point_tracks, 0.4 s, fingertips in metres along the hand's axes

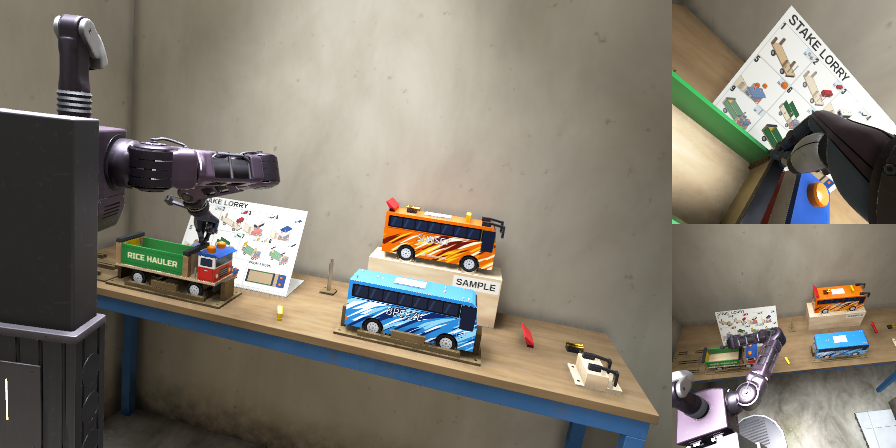R -423 52 1557, -11 97 21, 28 -17 95, 0, tips 13 43 101, 19 40 105, 4 38 103, -8 36 47, -18 35 43. Base. Camera 1358, 11 -97 -20
0: (203.2, 202.3, 1.532)
1: (199.5, 240.2, 1.547)
2: (202.8, 238.9, 1.566)
3 thumb: (0.013, 0.043, 0.101)
4 index: (0.019, 0.040, 0.105)
5 middle: (0.004, 0.038, 0.103)
6 ring: (-0.008, 0.036, 0.047)
7 little: (-0.018, 0.035, 0.043)
base: (0.000, 0.000, 0.000)

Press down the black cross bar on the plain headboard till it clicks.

0: (201.7, 203.2, 1.535)
1: (198.0, 241.0, 1.550)
2: (201.4, 239.7, 1.569)
3 thumb: (0.017, 0.063, 0.090)
4 index: (0.016, 0.028, 0.098)
5 middle: (0.004, 0.029, 0.097)
